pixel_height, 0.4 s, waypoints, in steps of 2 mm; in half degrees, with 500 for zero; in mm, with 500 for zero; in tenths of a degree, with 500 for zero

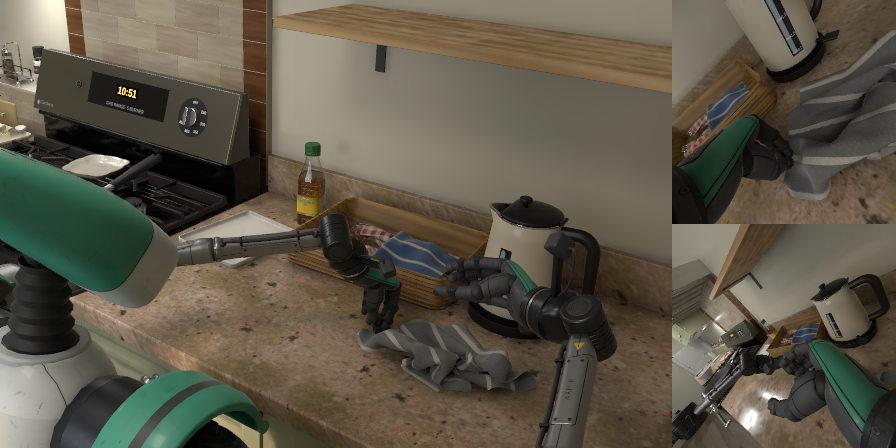R 184 491 888, -89 26 37, 39 1 92, 50, tips 15 14 125, 21 79 126, 4 79 126, -12 80 122, -28 81 109. L 110 709 1105, 1 100 -7, -72 -4 -69, 0, tips 15 -41 125, 21 -53 125, 4 -54 125, -13 -49 122, -28 -50 110. Base. Camera 1638, 2 42 91, 100 -4 0

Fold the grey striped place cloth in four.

R450280573500500500501t500500500i500500500m500500500r500500500l500500500 L378327462499500501501t500494500i500505499m500506500r500501500l500502500 B500500500
